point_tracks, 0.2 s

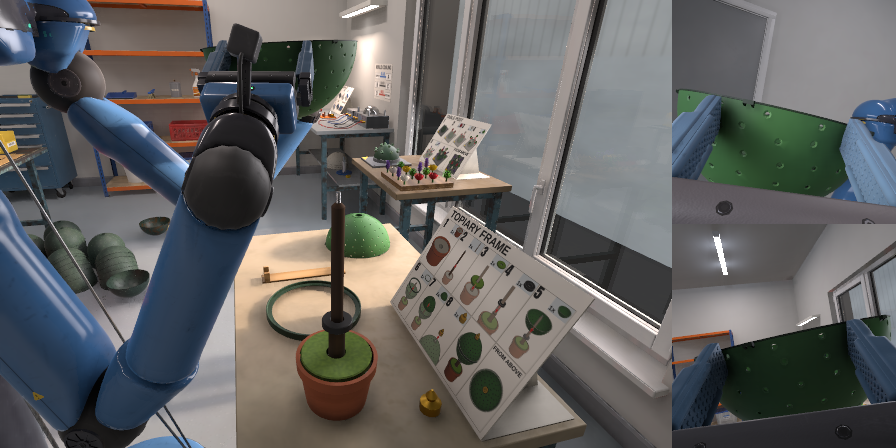R -88 -210 484, 4 -80 60, 100 2 -4, 94. L -79 -297 692, -2 -12 -99, -100 -2 3, 94. Base. Camera 595, 1 -92 -39
0: (247.5, 115.3, 0.411)
1: (219.3, 54.8, 0.486)
2: (309.7, 55.0, 0.482)
10: (298.4, 88.1, 0.811)
11: (258.9, 56.4, 0.694)
12: (322.4, 57.1, 0.691)
base: (0.000, 0.000, 0.000)

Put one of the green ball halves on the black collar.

0: (265.8, 131.7, 0.401)
1: (232.5, 67.2, 0.475)
2: (325.4, 67.7, 0.472)
10: (304.9, 96.1, 0.802)
11: (266.8, 65.2, 0.683)
12: (331.3, 66.1, 0.682)
